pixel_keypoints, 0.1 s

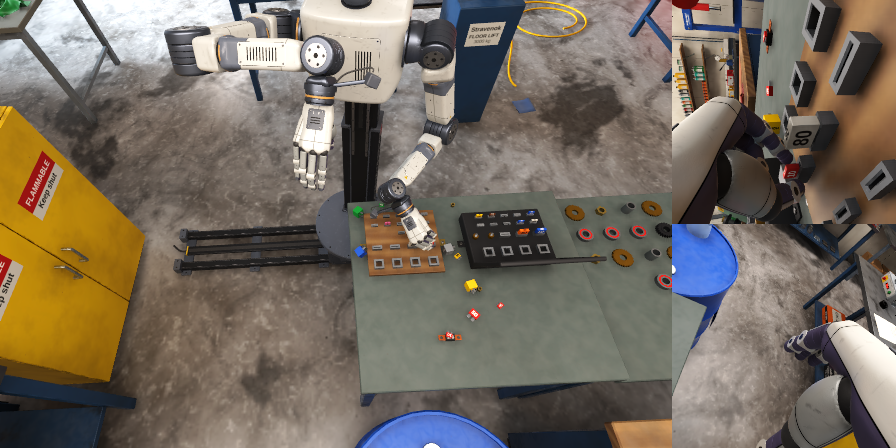R -25 -132 819, 4 50 86, -22 85 -48, 96, tips 15 -12 123, 21 106 124, 4 106 125, -13 107 122, -28 104 102. L 313 61 1226, 73 38 57, -3 -81 59, 6, tips 15 -31 125, 16 -63 126, 7 -42 68, -10 -42 60, -22 -40 54. Base. Camera 2019, -4 -50 -86

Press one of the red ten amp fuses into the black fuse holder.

L571504493592521491592527496t500500500i500500500m500500503r500501503l501502503
